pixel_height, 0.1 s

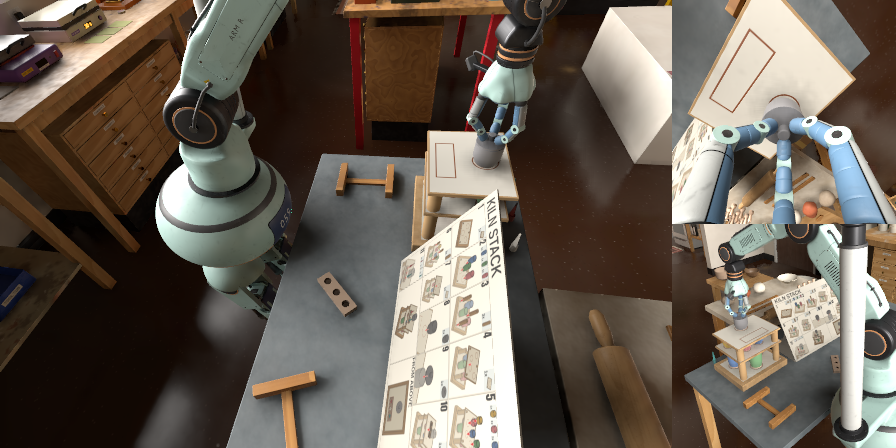R 284 443 595, 2 100 0, 100 -2 0, 18, tips 0 -17 146, 14 8 147, -15 9 146. Base. Camera 705, -7 76 65, 100 9 0

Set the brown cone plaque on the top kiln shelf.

R493128275500500500507t500496500i503502500m497502500 B500500500
